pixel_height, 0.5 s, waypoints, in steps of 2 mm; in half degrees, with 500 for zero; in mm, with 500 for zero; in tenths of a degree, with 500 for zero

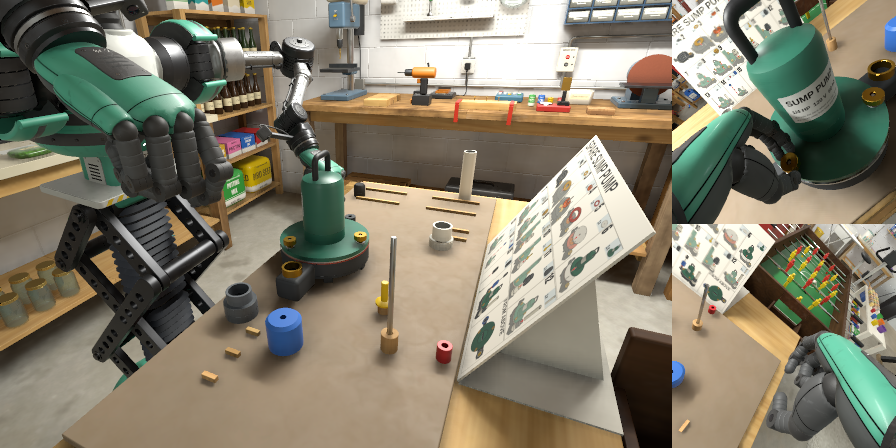R -144 130 309, 0 100 1, 94 0 -34, 14, tips 18 26 107, 17 68 108, 7 43 74, -10 41 66, -22 39 60. L -39 342 782, -2 98 -17, -80 9 60, 21, tips 16 -27 124, 24 -63 126, 6 -62 125, -9 -40 60, -21 -39 54. Base. Camera 1254, -1 43 90, 100 3 0

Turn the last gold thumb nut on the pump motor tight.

R176207562500500500501t500500500i500500500m500500499r500500500l500500500 L322209456500494500505t499501500i500496499m500496500r500500502l500500503 B500500500
